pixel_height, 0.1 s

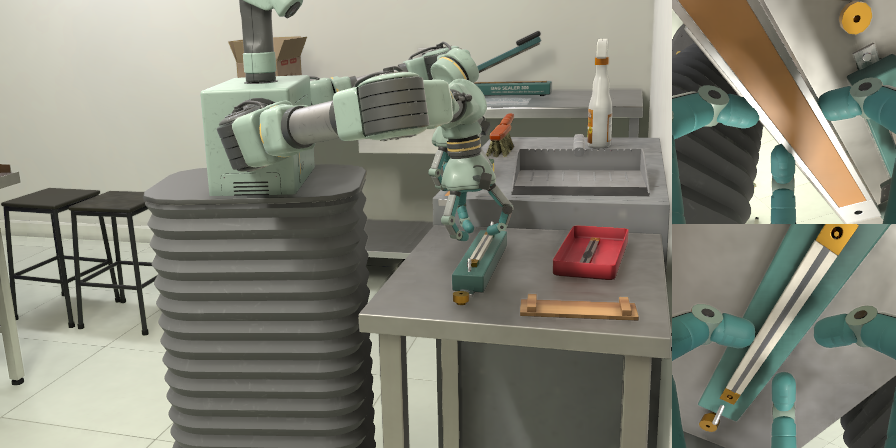R 231 420 1432, 11 99 -4, -94 11 33, 44, tips 0 -29 132, 26 15 132, -26 15 132. L 227 381 1648, 0 100 0, 94 0 -34, 40, tips 0 33 133, 22 -13 132, -22 -13 132. Base. Camera 483, -1 26 97, 100 5 0

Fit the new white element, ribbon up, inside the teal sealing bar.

R460238074501500504499t500500500i500500500m500500500 L461199094499500499485t500489495i497509497m503509497 B500500500
